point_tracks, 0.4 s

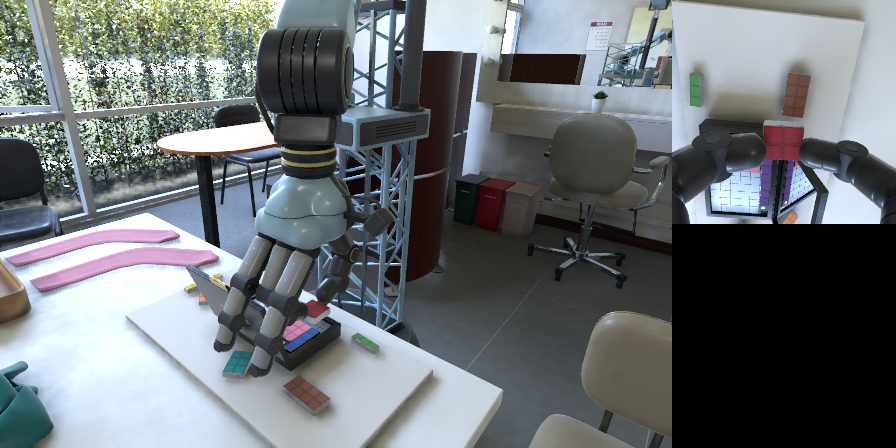R -30 105 518, -1 93 38, -62 29 -73, 23, tips 0 -25 158, 30 111 167, 0 21 160, -30 110 168. Base. Camera 438, 1 -92 -38
0: (309.2, 217.5, 0.472)
1: (322.1, 299.1, 0.533)
2: (299.1, 314.3, 0.502)
3: (0.000, -0.025, 0.158)
4: (0.030, 0.111, 0.167)
5: (0.000, 0.021, 0.160)
6: (-0.030, 0.110, 0.168)
base: (0.000, 0.000, 0.000)

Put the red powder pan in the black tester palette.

0: (290.9, 163.3, 0.521)
1: (304.2, 247.2, 0.572)
2: (283.6, 249.2, 0.566)
3: (0.000, -0.023, 0.157)
5: (0.000, 0.019, 0.159)
6: (-0.030, 0.111, 0.168)
